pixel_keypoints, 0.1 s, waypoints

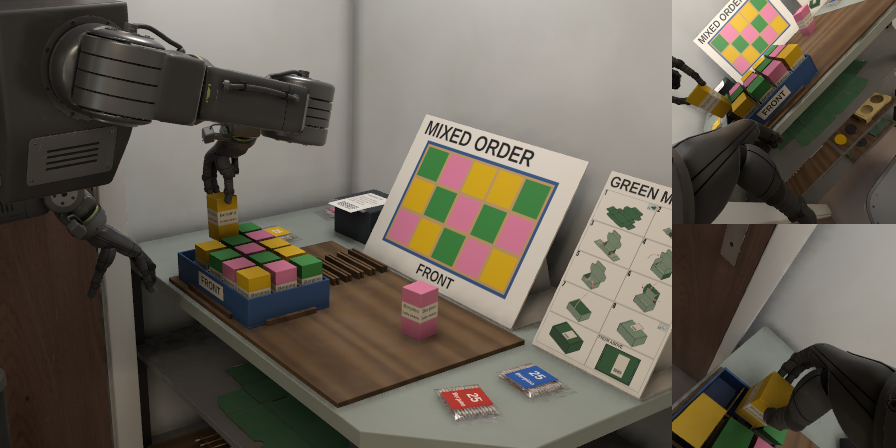R -207 -52 1722, 2 96 28, -57 -22 79, 37, tips 12 13 104, 20 63 106, 5 63 105, -8 34 50, -18 34 45. L -356 108 1591, -7 96 28, -87 8 -48, 81, tips 13 10 103, 18 -89 104, 3 -90 105, -11 -90 102, -24 -88 86. Base. Camera 678, 0 -94 -33

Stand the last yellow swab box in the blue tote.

R380392508390493511379485505t501507499i499496499m500497499r500499501l500500500 L287492499256601500315590500 B500500499
